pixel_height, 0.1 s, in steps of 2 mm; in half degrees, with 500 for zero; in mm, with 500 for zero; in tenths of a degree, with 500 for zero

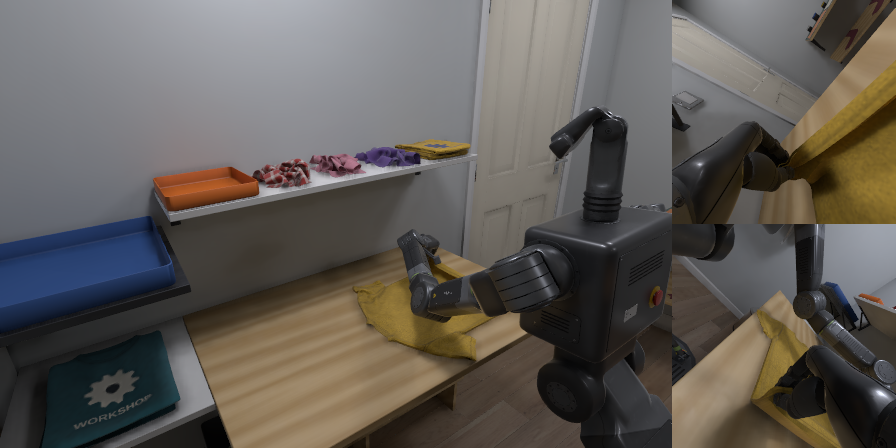R 502 650 1035, -32 95 4, -83 -26 -50, 0, tips 14 36 125, 20 49 125, 4 49 126, -13 47 122, -28 49 109. L 329 650 1315, 5 86 51, -75 37 -55, 0, tips 15 -39 125, 20 -52 126, 4 -49 126, -12 -47 122, -28 -49 109. Base. Camera 1493, -2 35 94, 100 5 0

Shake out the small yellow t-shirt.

R503293421499500500500t503521492i500488496m500494497r500500500 L428257421500500500501t502480493i500512495m501506497l500500500
